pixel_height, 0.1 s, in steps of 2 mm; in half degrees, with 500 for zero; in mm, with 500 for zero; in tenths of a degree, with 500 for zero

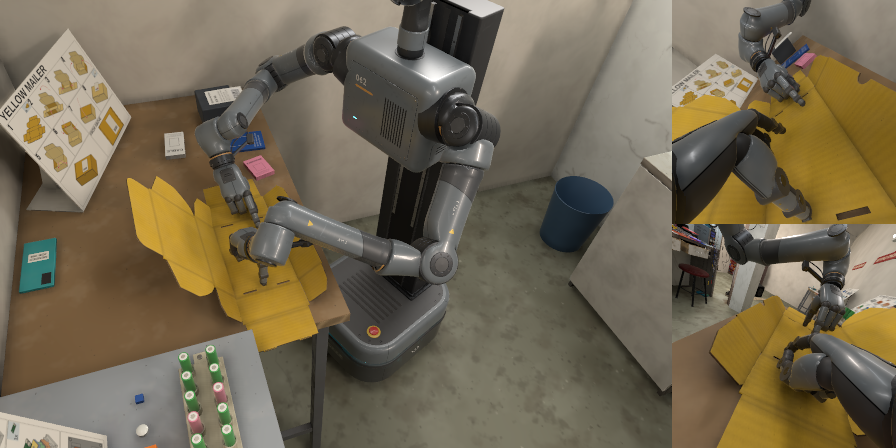R -185 948 936, 24 96 -13, 30 -20 -93, 0, tips 35 78 95, 30 112 120, 6 40 65, -13 37 60. L -154 917 747, -12 99 6, 54 12 -83, 71, tips 17 13 122, 29 -105 124, 6 -44 75, -13 -40 67. Base. Camera 1743, 4 72 69, 100 -5 0

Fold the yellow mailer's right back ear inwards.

R247213394503499501500t500500500i499493503m500500500r500500500 L249260413500500500501t500500501i500500500m500500500r500500500 B500500500
